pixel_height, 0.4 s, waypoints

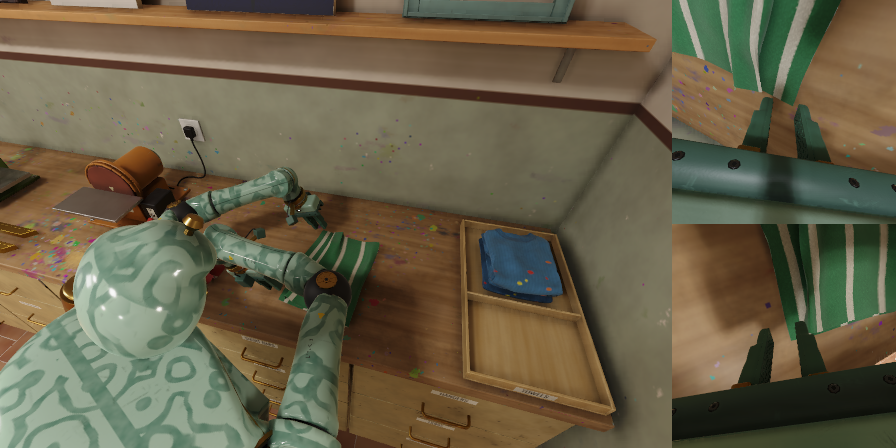R -180 701 508, 45 89 9, 85 -40 -35, 25. L -62 698 744, 47 88 8, -84 41 36, 25. Base. Camera 738, -1 68 73, 100 1 0

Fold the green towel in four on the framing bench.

R277283056498490509503 L317220058499497502503 B500500500
